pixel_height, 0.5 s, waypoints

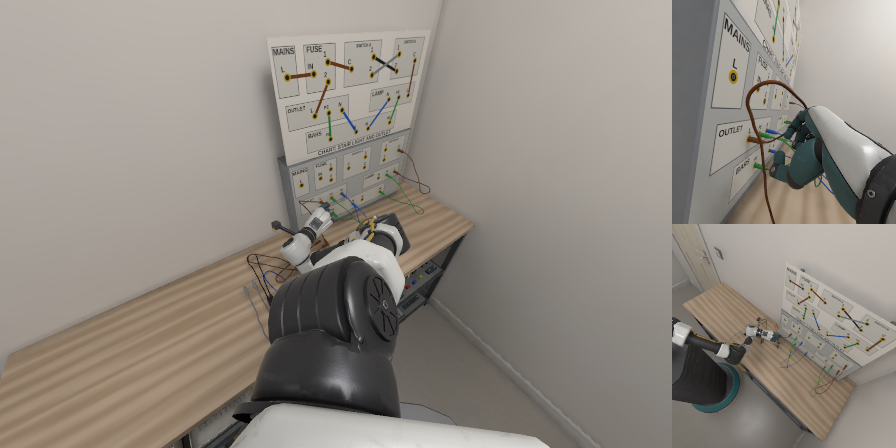R -56 573 667, 12 55 82, 59 -71 38, 11, tips 21 30 107, 17 69 110, 6 43 76, -9 40 67, -21 39 60. Base. Head -84 43. Camera 749, 0 68 73, 100 0 0

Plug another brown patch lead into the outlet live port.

R321213177500500500538t550556480i518578482m500613523r487603532l471580527 B500500500 E501500
